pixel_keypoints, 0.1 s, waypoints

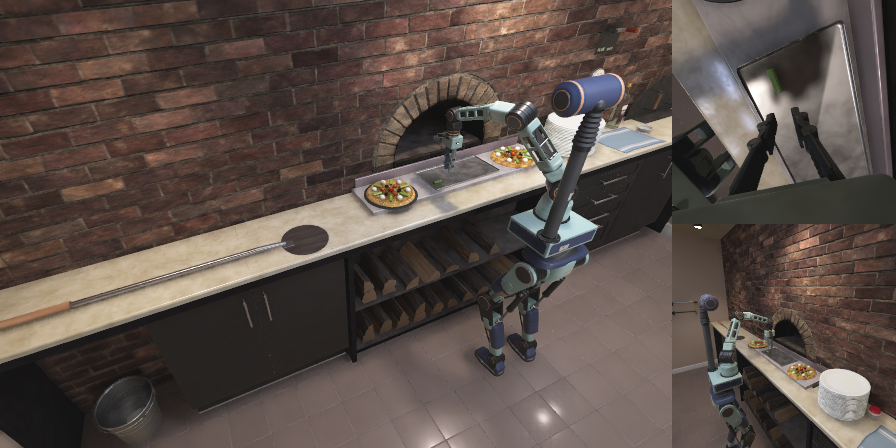R 589 -300 1923, 6 80 60, -29 -56 78, 28. Base. Camera 1030, -5 -80 -60

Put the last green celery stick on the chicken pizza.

R606388498606421498601415498 B500499501
